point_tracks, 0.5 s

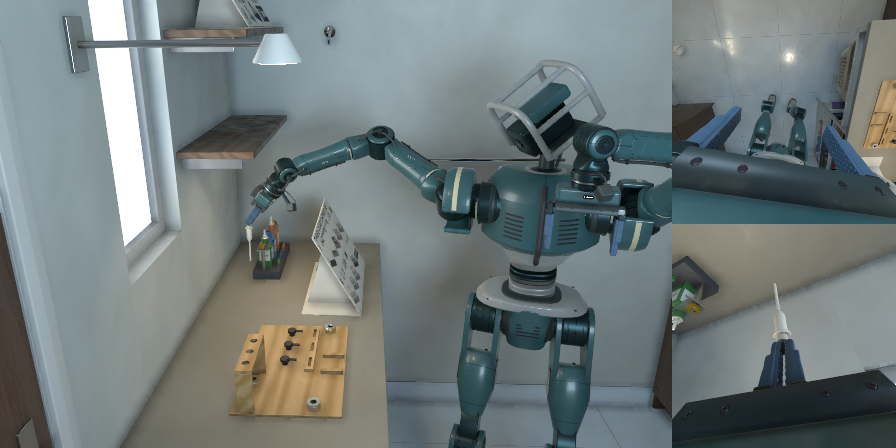R -270 -12 1775, -58 71 40, -22 33 -92, 6. L 485 42 1120, 1 94 34, -95 -10 31, 110. Base. Camera 1683, -1 -94 -34
0: (269.4, 191.1, 1.728)
1: (250.6, 217.8, 1.787)
2: (247.7, 220.5, 1.764)
10: (587.4, 186.0, 1.080)
11: (544.3, 240.7, 1.140)
12: (615.0, 247.9, 1.100)
base: (0.000, 0.000, 0.000)

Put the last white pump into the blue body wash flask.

0: (269.3, 191.0, 1.728)
1: (250.3, 218.1, 1.785)
2: (248.0, 220.2, 1.766)
base: (-0.024, -0.004, 0.000)
